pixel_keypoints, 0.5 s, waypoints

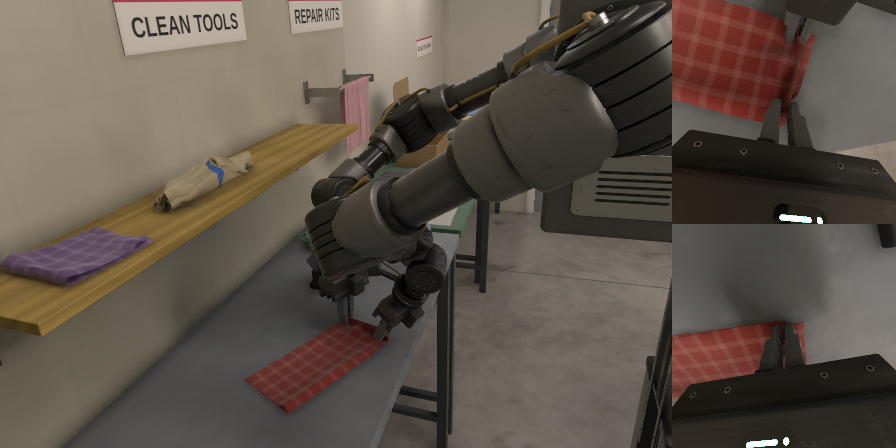R 23 211 1115, 5 93 36, 68 -30 67, 5. L 98 228 1052, -34 71 62, 67 -28 69, 11. Base. Camera 637, -8 -92 -38

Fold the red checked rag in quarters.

R505570498505645500511640496 L566611497546660495538667500 B500500501
